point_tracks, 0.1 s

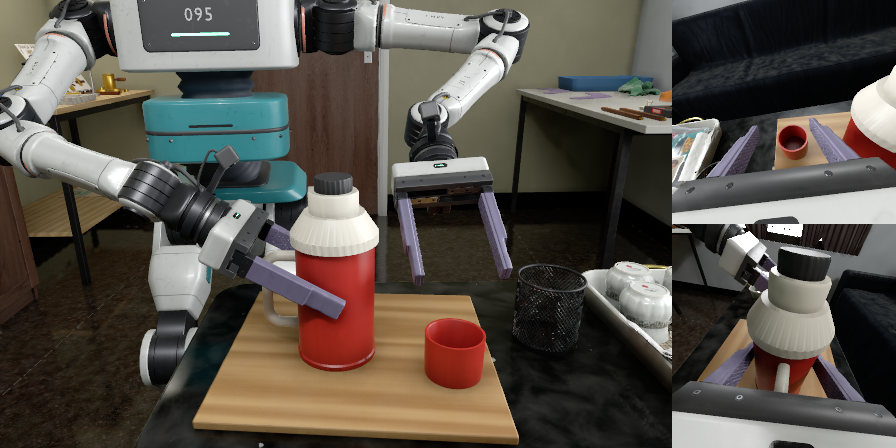R -1 80 645, 88 46 10, -6 32 -94, 99. L 151 55 606, 5 79 -62, -100 8 2, 92. Base. Camera 391, -2 -95 -32
0: (250.6, 242.2, 0.633)
1: (336.8, 266.0, 0.702)
2: (331.2, 307.1, 0.589)
10: (441.8, 193.7, 0.680)
11: (413.6, 271.6, 0.607)
12: (506.3, 264.5, 0.605)
base: (0.000, 0.000, 0.000)

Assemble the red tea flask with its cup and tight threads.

0: (250.4, 242.2, 0.633)
1: (336.6, 267.3, 0.697)
2: (331.4, 304.8, 0.593)
10: (436.7, 223.5, 0.696)
11: (410.5, 294.6, 0.609)
12: (501.8, 289.6, 0.612)
